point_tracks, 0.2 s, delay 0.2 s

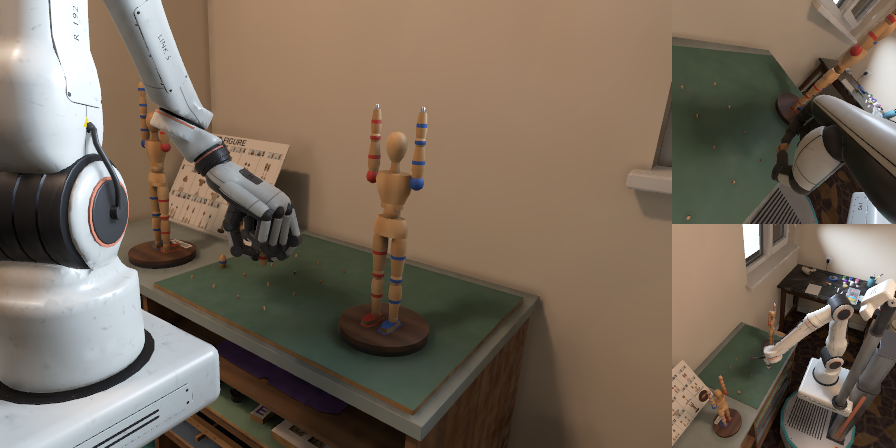R -134 72 881, -3 96 29, 99 8 -15, 3, tips 25 49 154, 26 81 156, 9 64 89, -14 60 80, -31 59 73. Base. Camera 435, 4 -96 -29
0: (261.7, 198.9, 0.846)
1: (256.5, 261.2, 0.883)
2: (268.4, 262.3, 0.879)
3: (0.025, 0.049, 0.154)
4: (0.026, 0.081, 0.156)
5: (0.009, 0.064, 0.089)
6: (-0.014, 0.060, 0.080)
7: (-0.031, 0.059, 0.073)
base: (0.000, 0.000, 0.000)

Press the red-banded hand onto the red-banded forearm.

0: (274.0, 145.7, 0.827)
1: (269.0, 212.1, 0.861)
2: (280.2, 212.0, 0.864)
3: (0.025, 0.053, 0.152)
4: (0.027, 0.077, 0.154)
6: (-0.014, 0.060, 0.079)
7: (-0.030, 0.059, 0.074)
